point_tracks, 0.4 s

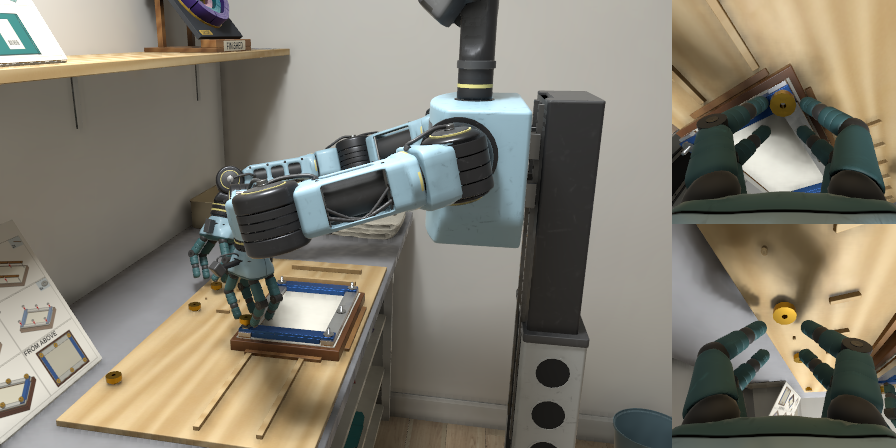R -288 116 1455, -18 98 -8, 89 13 -43, 35, tips 18 -26 131, 19 25 131, -19 25 131, -19 -25 131. L -159 170 1208, 0 96 29, -74 -19 64, 32, tips 18 24 131, 19 -24 131, -19 -23 131, -19 23 131. Base. Camera 1403, 0 -96 -29
0: (220.5, 222.4, 1.465)
1: (200.7, 271.5, 1.467)
2: (219.8, 275.3, 1.443)
3: (0.018, -0.026, 0.131)
4: (0.019, 0.025, 0.131)
5: (-0.019, 0.025, 0.131)
6: (-0.019, -0.025, 0.131)
10: (249.8, 252.9, 1.173)
11: (243.2, 308.3, 1.224)
12: (261.2, 316.0, 1.191)
13: (0.018, 0.024, 0.131)
14: (0.019, -0.024, 0.131)
15: (-0.019, -0.023, 0.131)
16: (-0.019, 0.023, 0.131)
base: (0.000, 0.000, 0.000)

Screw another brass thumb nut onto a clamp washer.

0: (221.4, 226.8, 1.467)
1: (201.7, 275.8, 1.469)
2: (220.6, 279.8, 1.445)
4: (0.019, 0.026, 0.131)
10: (249.9, 252.9, 1.173)
11: (243.1, 308.2, 1.224)
12: (261.2, 316.0, 1.191)
14: (0.019, -0.024, 0.132)
15: (-0.019, -0.024, 0.131)
